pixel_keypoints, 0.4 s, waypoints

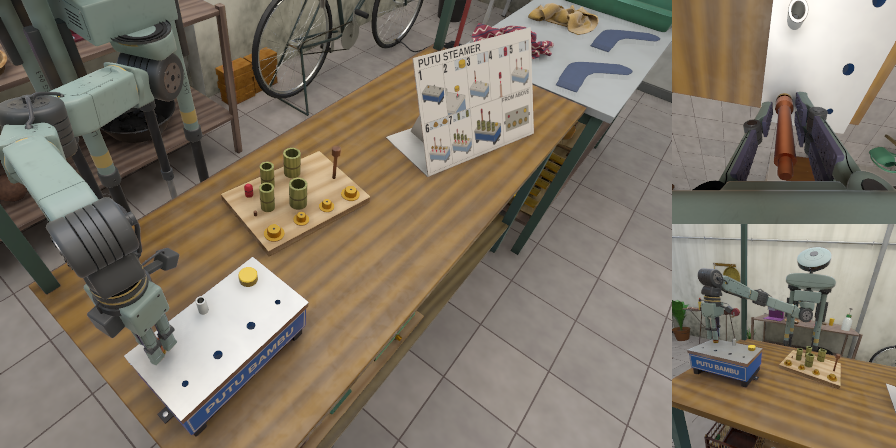R -280 177 652, -7 66 74, 87 41 -28, 29. Base. Camera 781, 7 -66 -75

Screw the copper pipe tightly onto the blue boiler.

R294608501303677482330667519 B501499500
